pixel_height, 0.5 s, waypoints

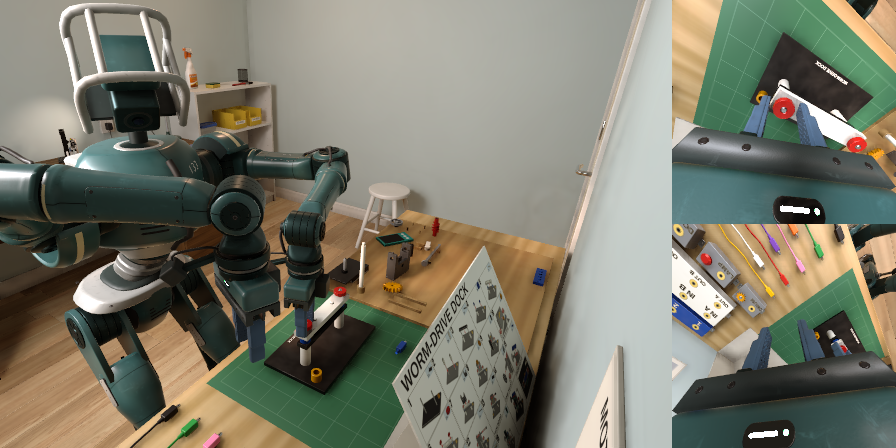R -111 398 451, 0 100 -1, -56 1 83, 38. L -48 523 650, 0 100 0, 22 0 97, 38. Base. Camera 637, 1 42 91, 100 -3 0

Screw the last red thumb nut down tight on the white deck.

R249341239500500500500 L304322114499374500500 B500500500
